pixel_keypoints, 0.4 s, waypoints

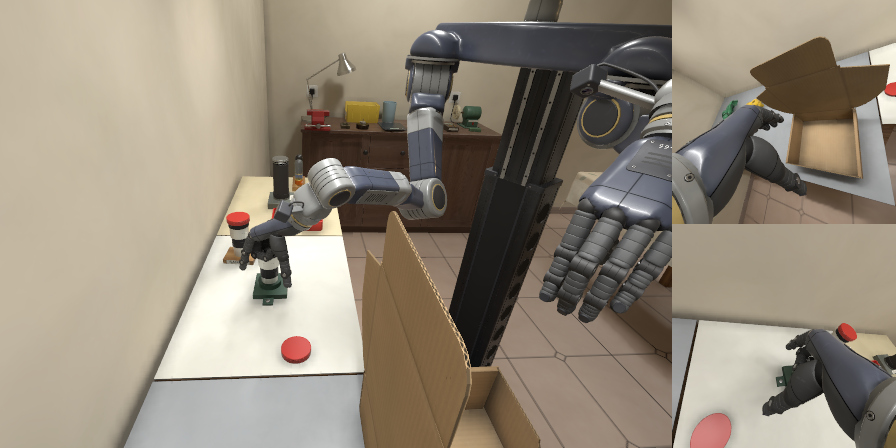R -144 98 703, -14 94 31, -89 -26 38, 66, tips 15 -8 124, 15 102 125, 6 44 73, -10 40 65, -22 40 58. L 249 49 353, -5 88 48, 79 -26 55, 96, tips 15 12 123, 21 -106 124, 4 -106 125, -13 -107 122, -28 -104 102. Base. Camera 1342, 5 -88 -47

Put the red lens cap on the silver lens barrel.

R467565494477662464439649443t500500500i500500500m500500500r500500501l500499502 L797400501 B500500500
